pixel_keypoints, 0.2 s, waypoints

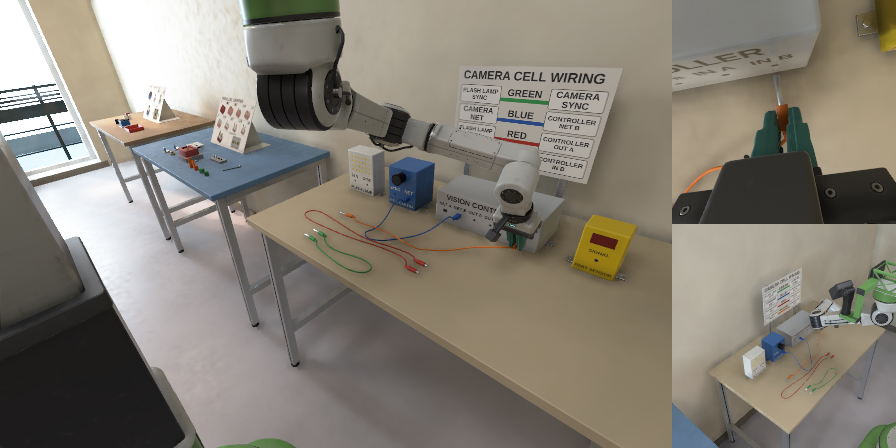R 482 51 902, 38 61 69, 68 32 -66, 11. Base. Camera 595, -8 -86 -51

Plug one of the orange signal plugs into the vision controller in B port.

R679483503676524499684527507
